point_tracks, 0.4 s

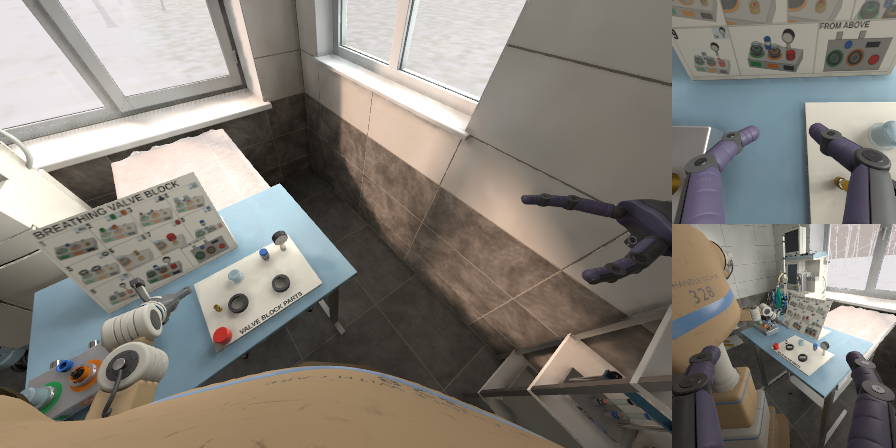R 322 11 323, -98 7 19, 8 -70 71, 126, tips 0 -74 146, 0 74 147. L -466 211 627, -40 8 91, 79 -47 39, 51, tips 0 34 146, 0 -33 146. Base. Camera 729, 0 -62 -78
0: (663.1, 224.4, 0.300)
1: (596.3, 274.0, 0.271)
2: (531.3, 198.7, 0.374)
3: (0.000, -0.074, 0.146)
4: (0.000, 0.074, 0.147)
10: (154.2, 310.2, 0.518)
11: (182.0, 290.9, 0.641)
12: (154.7, 306.2, 0.613)
13: (0.000, 0.034, 0.146)
14: (0.000, -0.033, 0.146)
base: (0.000, 0.000, 0.000)

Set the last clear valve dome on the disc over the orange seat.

0: (663.1, 224.4, 0.300)
1: (596.3, 274.2, 0.271)
2: (531.3, 198.8, 0.374)
10: (196.9, 289.6, 0.571)
11: (221.9, 274.3, 0.696)
12: (197.4, 283.1, 0.678)
14: (0.000, -0.034, 0.146)
